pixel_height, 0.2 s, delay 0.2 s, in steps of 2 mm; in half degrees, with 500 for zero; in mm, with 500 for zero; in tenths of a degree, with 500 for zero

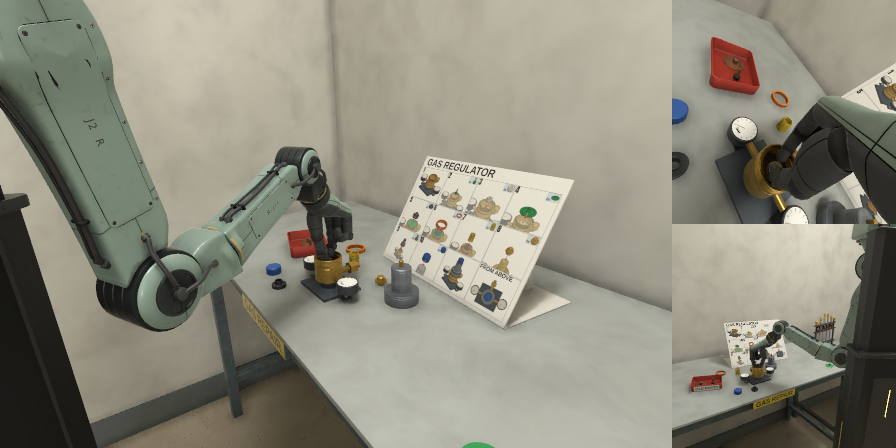R -39 348 849, 0 100 0, 46 -1 89, 3, tips 19 39 148, 22 70 149, 8 53 87, -13 48 79. Base. Camera 1235, -2 31 95, 100 6 0

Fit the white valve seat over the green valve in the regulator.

R327249447500500500499t500504500i500499500m501500502r500500499 B500500500
